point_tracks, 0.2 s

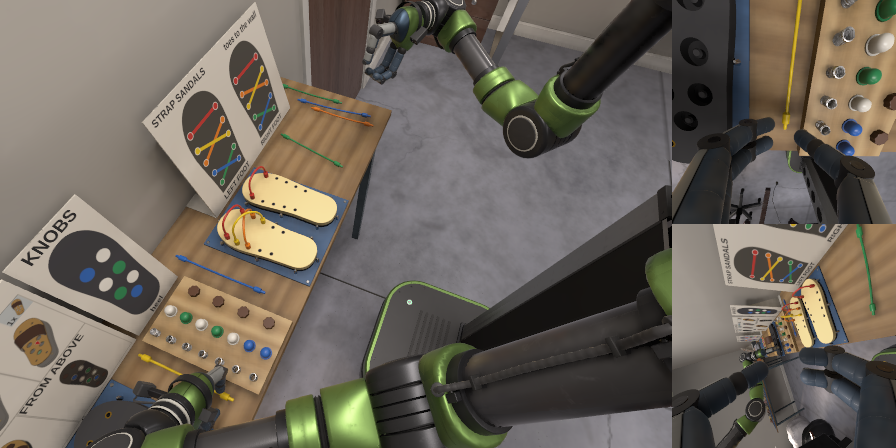R 66 -323 742, -68 73 8, 33 20 92, 29, tips 0 -24 130, 12 23 130, -12 23 131. L -216 310 621, 1 40 92, 37 -85 37, 21, tips 0 20 146, 12 -18 147, -12 -19 147. Base. Camera 1586, 3 -49 -87
0: (405.5, 25.3, 0.732)
1: (363.1, 62.4, 0.719)
2: (369.0, 76.5, 0.765)
3: (0.000, -0.024, 0.130)
4: (0.012, 0.023, 0.130)
5: (-0.012, 0.023, 0.131)
10: (185.8, 403.9, 0.511)
11: (218.5, 386.9, 0.628)
12: (206.9, 411.2, 0.613)
13: (0.000, 0.020, 0.146)
14: (0.012, -0.018, 0.147)
15: (-0.012, -0.019, 0.147)
base: (0.000, 0.000, 0.000)

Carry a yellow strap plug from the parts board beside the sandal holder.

4: (0.012, 0.022, 0.130)
5: (-0.012, 0.022, 0.131)
10: (193.6, 402.8, 0.534)
11: (223.9, 386.8, 0.651)
12: (212.8, 409.8, 0.637)
